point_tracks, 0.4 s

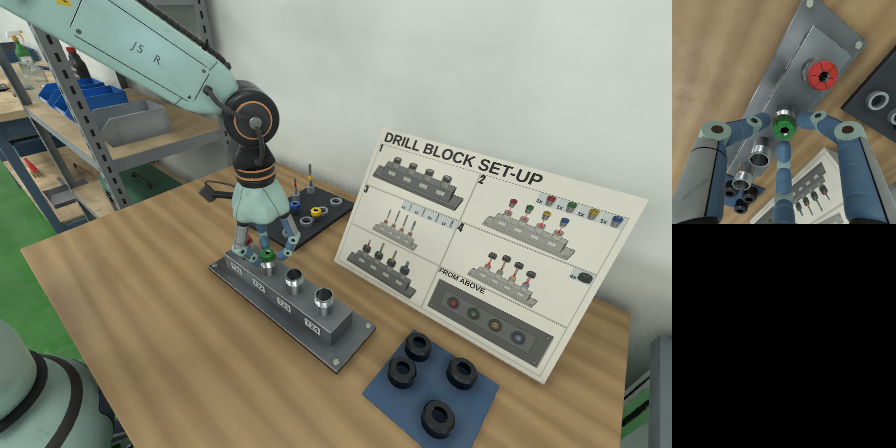R -126 51 573, -2 81 59, 62 -45 64, 35, tips 0 -26 147, 22 13 146, -22 12 146. Base. Camera 481, 1 -80 -59
0: (258.3, 194.5, 0.503)
1: (254.9, 258.5, 0.556)
2: (277.7, 243.3, 0.591)
3: (0.000, -0.026, 0.147)
4: (0.022, 0.013, 0.146)
5: (-0.022, 0.012, 0.146)
base: (0.000, 0.000, 0.000)

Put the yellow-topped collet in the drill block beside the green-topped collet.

0: (265.9, 170.7, 0.510)
1: (261.9, 236.1, 0.563)
2: (284.1, 222.2, 0.598)
3: (0.000, -0.026, 0.146)
